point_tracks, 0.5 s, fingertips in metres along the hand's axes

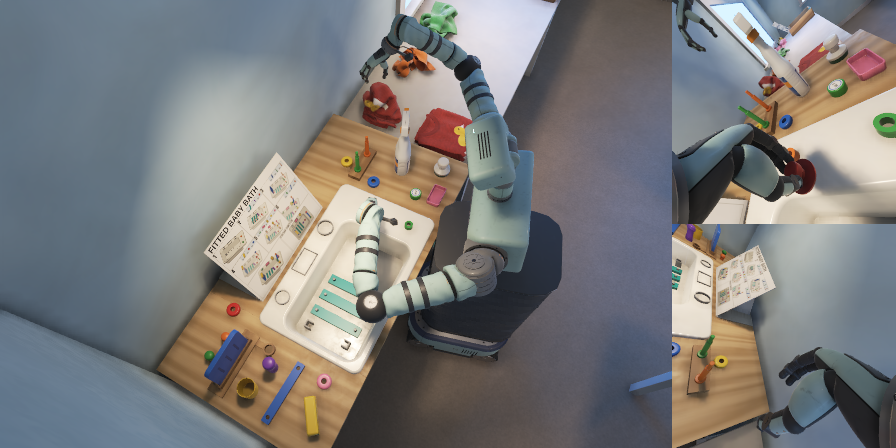R 139 -516 1625, 8 47 88, -98 20 -2, 50, tips 12 8 105, 18 71 106, 3 71 105. L 128 -32 1616, 7 46 88, 2 89 -46, 13, tips 13 -25 104, 17 -52 105, 4 -49 105. Base. Camera 1597, -8 -47 -88
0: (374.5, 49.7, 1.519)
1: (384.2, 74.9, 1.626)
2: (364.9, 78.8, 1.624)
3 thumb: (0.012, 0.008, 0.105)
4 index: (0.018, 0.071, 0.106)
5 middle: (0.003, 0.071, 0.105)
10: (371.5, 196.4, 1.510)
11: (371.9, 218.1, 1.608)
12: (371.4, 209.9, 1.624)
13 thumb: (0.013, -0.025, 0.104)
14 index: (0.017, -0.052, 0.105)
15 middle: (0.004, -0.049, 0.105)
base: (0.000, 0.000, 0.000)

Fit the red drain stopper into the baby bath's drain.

0: (374.5, 49.8, 1.519)
1: (384.2, 75.0, 1.626)
2: (364.8, 78.8, 1.624)
10: (369.9, 229.4, 1.549)
11: (370.4, 247.2, 1.650)
12: (370.1, 242.2, 1.659)
13 thumb: (0.013, -0.033, 0.102)
14 index: (0.017, -0.046, 0.103)
15 middle: (0.004, -0.046, 0.104)
